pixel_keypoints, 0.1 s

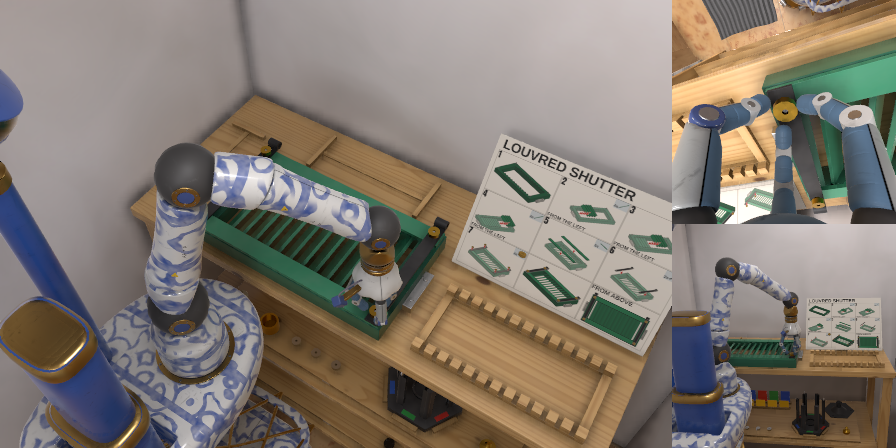R 77 164 1326, 3 63 78, -16 -77 62, 30, tips 0 -24 147, 20 11 147, -20 11 147. Base. Camera 1220, -3 -62 -78

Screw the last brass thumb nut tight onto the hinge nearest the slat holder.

R540572501547638503530612499i500500500m500500500 B500500500
